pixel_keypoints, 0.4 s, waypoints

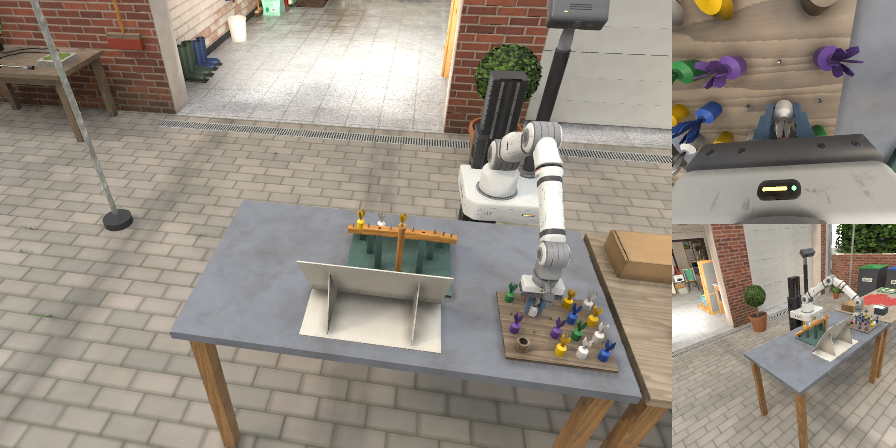R 598 259 1402, 1 78 62, -99 -9 14, 25. Base. Camera 1126, -1 -78 -62

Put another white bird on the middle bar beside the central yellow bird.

R688535488685581489673578488 B500500500
